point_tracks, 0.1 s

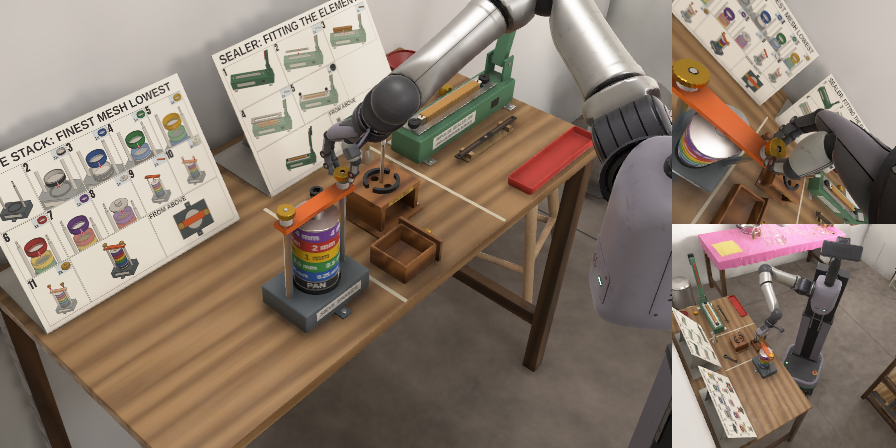R 10 -85 1348, 0 76 65, -68 -48 56, 24, tips 12 21 104, 20 57 106, 5 58 105, -8 34 49. Base. Camera 1054, 1 -76 -65
0: (341.6, 108.1, 1.270)
1: (350.4, 176.9, 1.336)
2: (332.1, 165.0, 1.360)
3: (0.012, 0.021, 0.104)
4: (0.020, 0.057, 0.106)
5: (0.005, 0.058, 0.105)
6: (-0.008, 0.034, 0.049)
base: (0.000, 0.000, 0.000)

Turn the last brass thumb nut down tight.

0: (342.5, 108.3, 1.269)
1: (342.4, 176.2, 1.337)
2: (340.3, 165.5, 1.359)
3: (0.013, 0.032, 0.101)
4: (0.019, 0.052, 0.104)
5: (0.005, 0.052, 0.104)
6: (-0.008, 0.035, 0.048)
